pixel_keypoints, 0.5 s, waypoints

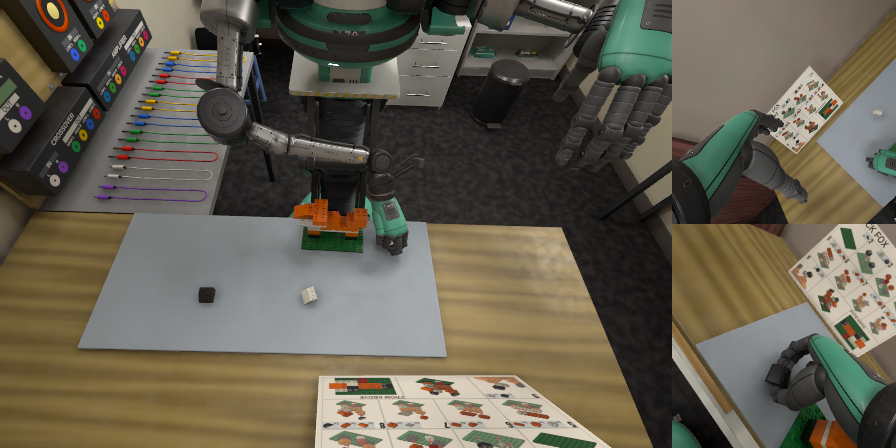R 139 41 820, -4 54 84, 38 79 -49, 33, tips 15 23 124, 23 71 125, 6 72 125, -10 40 66, -21 39 60. L 280 -124 385, -3 52 85, 28 -81 51, 96, tips 15 12 123, 21 -106 124, 4 -106 125, -13 -107 122, -28 -104 102. Base. Camera 739, 3 -53 -85

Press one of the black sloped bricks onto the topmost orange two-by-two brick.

R562482498550513493555529504t501509498i500493499m500495499r500500500l500500499 L814186499
